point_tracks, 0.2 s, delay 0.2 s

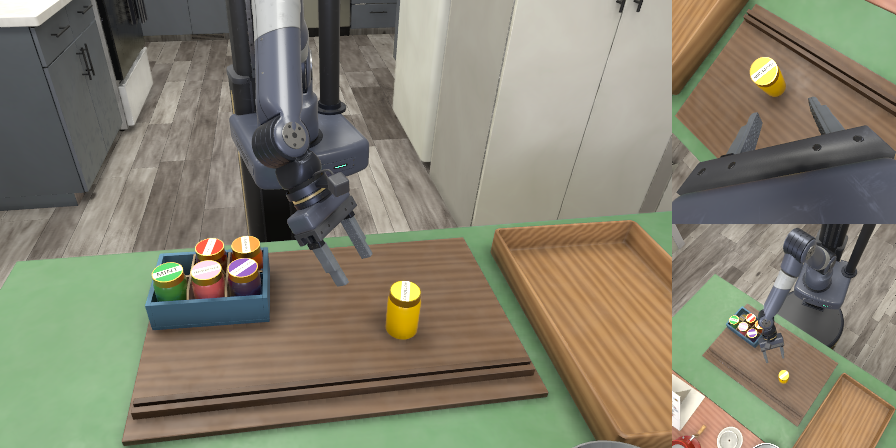R 26 64 815, 49 84 24, -51 50 -70, 69. Base. Camera 662, 0 -81 -58
0: (314.1, 199.3, 0.786)
1: (364.4, 248.2, 0.846)
2: (337.1, 279.0, 0.784)
base: (0.000, 0.000, 0.000)

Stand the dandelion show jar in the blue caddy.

0: (360.4, 211.1, 0.769)
1: (408.1, 258.8, 0.832)
2: (386.0, 291.9, 0.768)
